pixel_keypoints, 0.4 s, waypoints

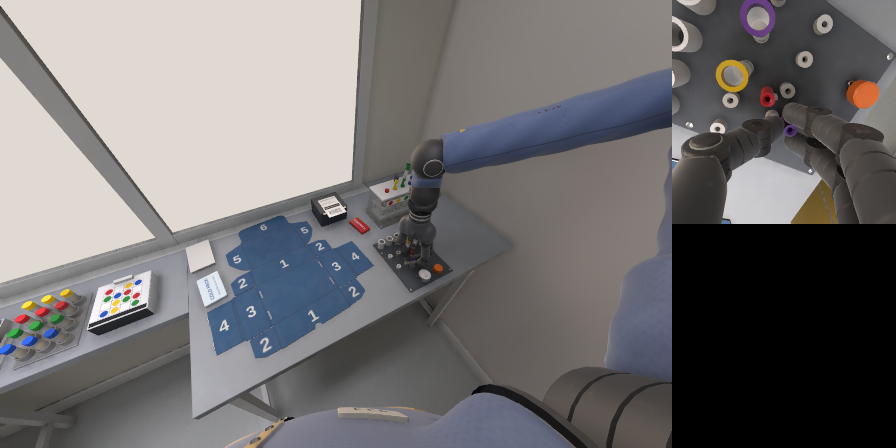R 258 115 761, 10 75 65, 78 35 -52, 0, tips 0 -11 178, 15 8 179, -15 12 179. Base. Camera 668, 0 -71 -71

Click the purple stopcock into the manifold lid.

R580503485t500500499i500501499m500499499 B500500500
